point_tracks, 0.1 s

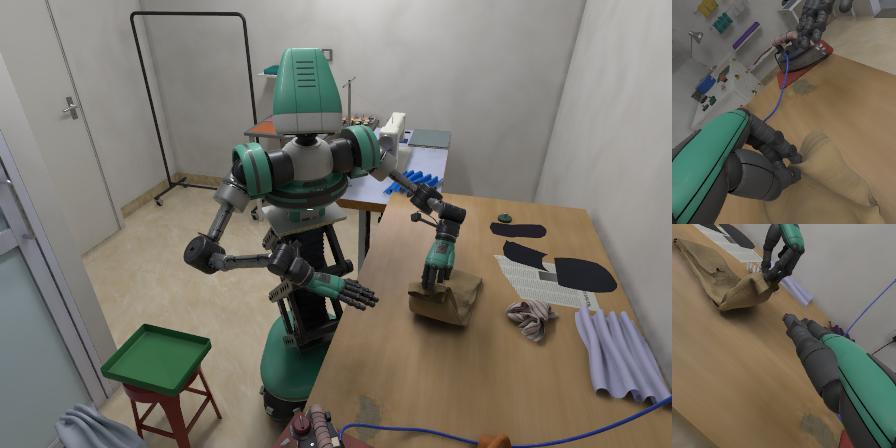R 8 230 1137, 23 84 48, 97 -17 -17, 30, tips 56 104 74, 27 144 97, 4 154 102, -18 145 98, -40 123 85. L 273 180 1205, -6 93 37, 42 -31 86, 0, tips 19 -37 125, 28 -51 125, 5 -48 123, -10 -43 56, -22 -41 51. Base. Camera 1731, -1 -86 -51
0: (327.4, 272.2, 1.079)
1: (329.1, 307.8, 1.141)
2: (346.6, 305.4, 1.133)
3: (0.056, 0.104, 0.074)
4: (0.027, 0.144, 0.097)
5: (0.004, 0.154, 0.102)
6: (-0.018, 0.145, 0.098)
7: (-0.040, 0.123, 0.085)
10: (434.8, 247.4, 1.161)
11: (429.3, 283.3, 1.214)
12: (427.8, 286.3, 1.196)
13: (0.019, -0.037, 0.125)
14: (0.028, -0.051, 0.125)
15: (0.005, -0.048, 0.123)
16: (-0.010, -0.043, 0.056)
17: (-0.022, -0.041, 0.051)
base: (0.000, 0.000, 0.000)

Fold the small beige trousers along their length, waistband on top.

0: (327.4, 272.2, 1.079)
1: (329.1, 307.7, 1.141)
2: (346.6, 305.4, 1.133)
10: (437.3, 241.1, 1.178)
11: (431.2, 277.4, 1.227)
12: (429.8, 280.1, 1.210)
13: (0.019, -0.070, 0.109)
14: (0.020, -0.036, 0.119)
15: (0.005, -0.037, 0.117)
17: (-0.021, -0.041, 0.051)
